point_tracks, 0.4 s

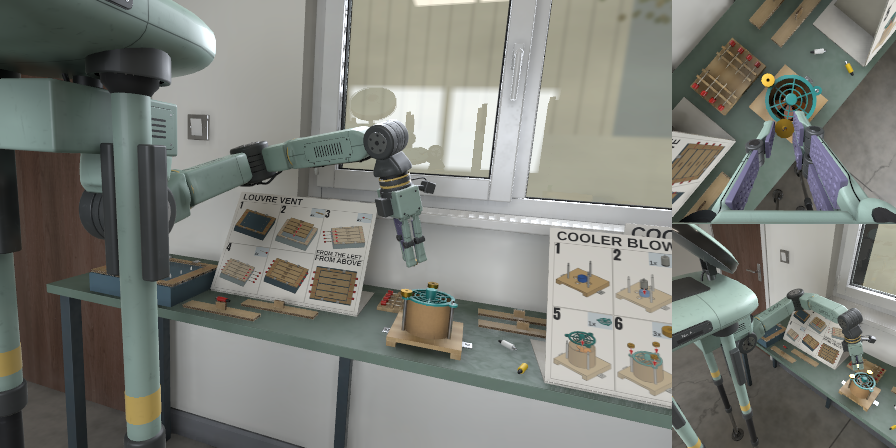R 158 63 847, 25 93 27, 36 17 -92, 22. Base. Camera 1114, 6 -99 -16
0: (398.2, 199.2, 0.815)
1: (404.7, 250.6, 0.867)
2: (415.3, 255.4, 0.828)
base: (0.000, 0.000, 0.000)

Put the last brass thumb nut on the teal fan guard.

0: (438.6, 218.5, 0.789)
1: (446.2, 270.9, 0.835)
2: (455.4, 275.5, 0.804)
